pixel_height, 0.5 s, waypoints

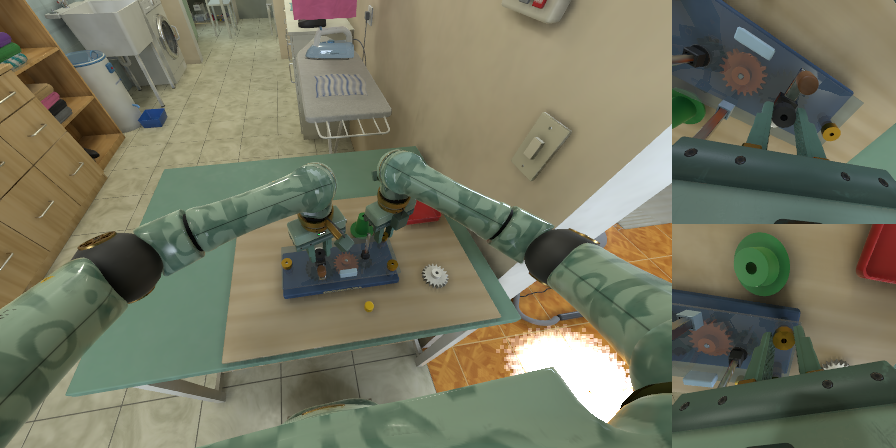R 123 517 382, 0 100 1, 86 0 51, 25. L -39 499 315, 0 100 -1, -89 -1 -46, 27. Base. Head -10 51. Camera 601, 0 78 63, 100 0 0

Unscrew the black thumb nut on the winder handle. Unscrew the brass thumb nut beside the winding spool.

R382234085501377499476 L318252103500378503473 B500500500 E500500
